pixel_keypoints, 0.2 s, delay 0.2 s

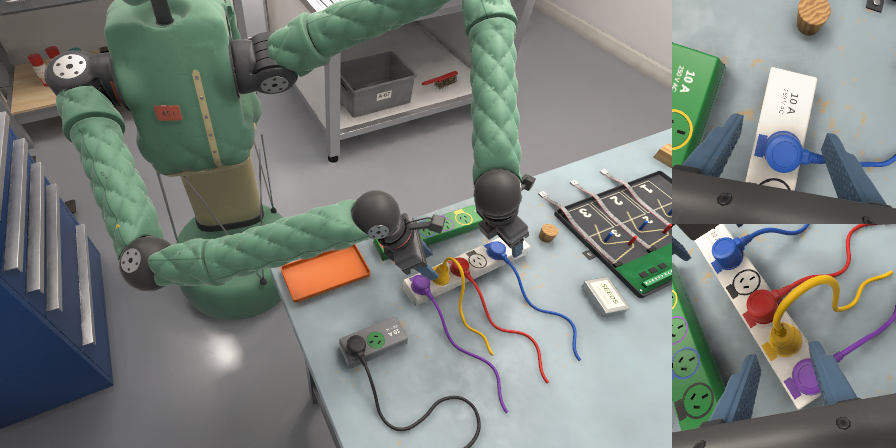R 197 84 910, 60 48 64, 7 76 -64, 47. L 383 33 978, 38 44 81, 44 68 -58, 76. Camera 844, 0 -64 -77

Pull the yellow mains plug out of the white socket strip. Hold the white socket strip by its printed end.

R566522509590543508597581508 L662488511680546509653501509
